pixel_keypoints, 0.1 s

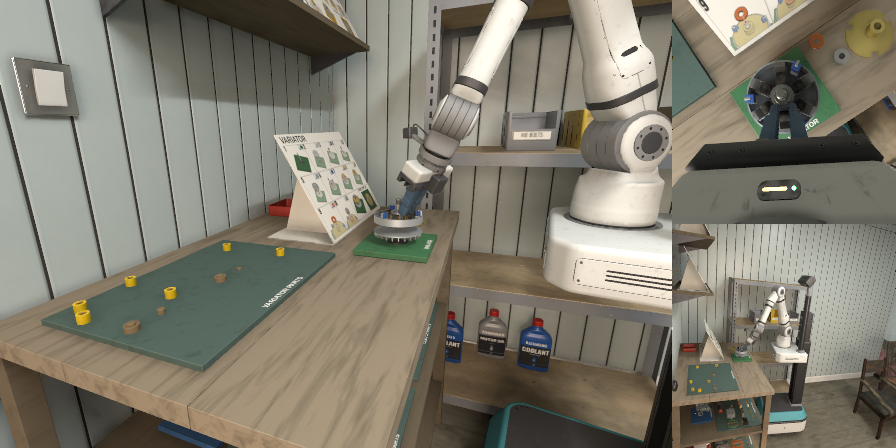R 161 -33 802, -28 75 60, 78 -18 59, 14. Base. Camera 1117, -2 -97 -26

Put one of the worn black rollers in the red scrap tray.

R593401496566470499573468494 B500500500
